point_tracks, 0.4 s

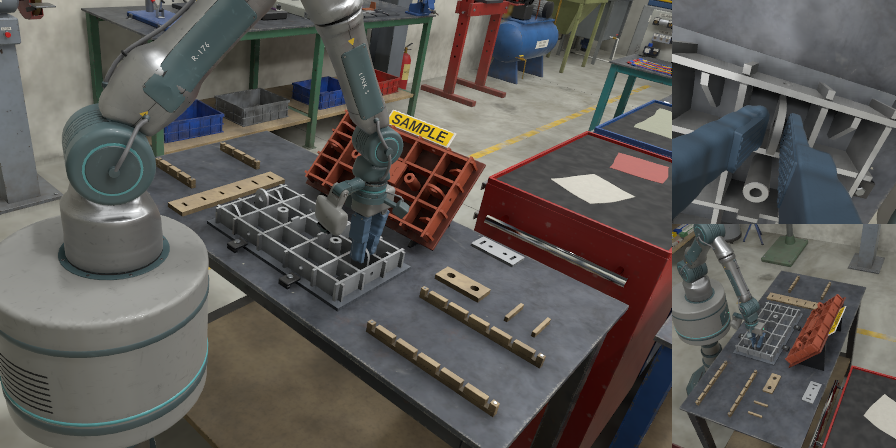R 48 62 1203, -12 86 49, -68 29 -68, 15. Base. Camera 692, 12 -87 -49
0: (366.4, 202.0, 1.144)
1: (363.5, 250.2, 1.215)
2: (352.6, 255.7, 1.191)
base: (0.000, 0.000, 0.000)

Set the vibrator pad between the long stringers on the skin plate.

0: (369.9, 181.6, 1.122)
1: (366.7, 232.0, 1.193)
2: (355.6, 237.2, 1.169)
